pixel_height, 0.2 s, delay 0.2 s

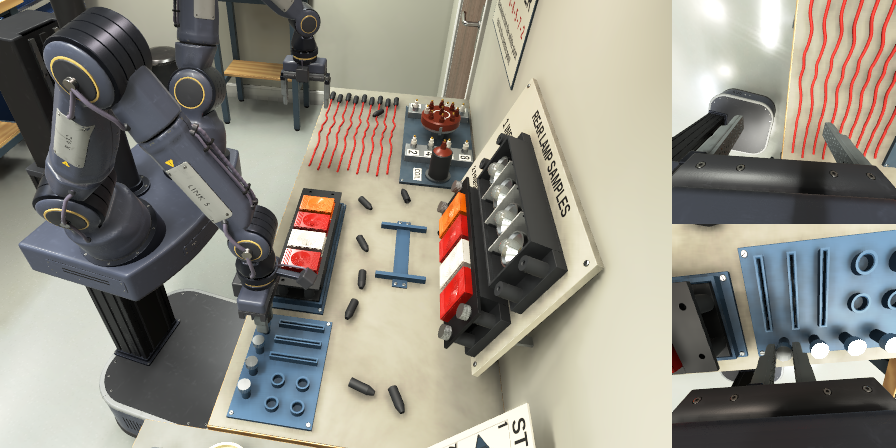R -118 732 538, 0 100 0, -16 0 -99, 21. L -71 643 1222, 0 100 0, 99 0 -15, 104. Base. Camera 773, 1 67 74, 100 -2 0

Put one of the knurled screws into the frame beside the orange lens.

R263304083500500500479 L305100130500500500500 B500500500
